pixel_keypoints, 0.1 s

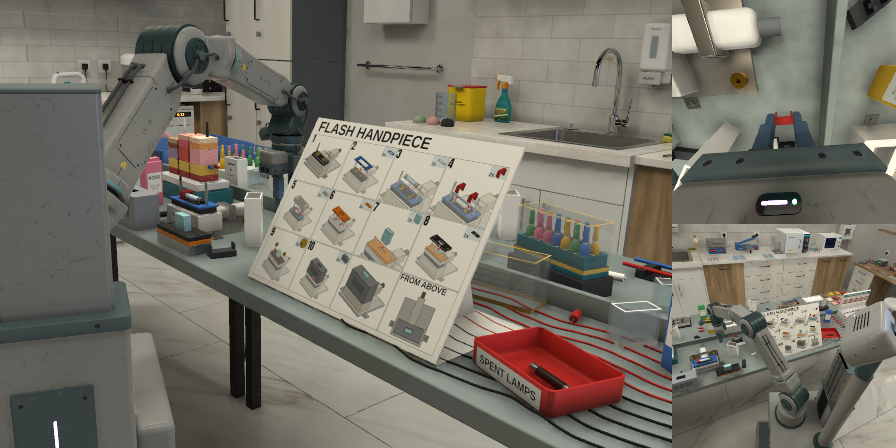R -108 -41 1456, -3 97 25, 75 -14 64, 25. Base. Camera 384, 2 -97 -25

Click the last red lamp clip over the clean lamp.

R449343488442428491454426486 B500500500
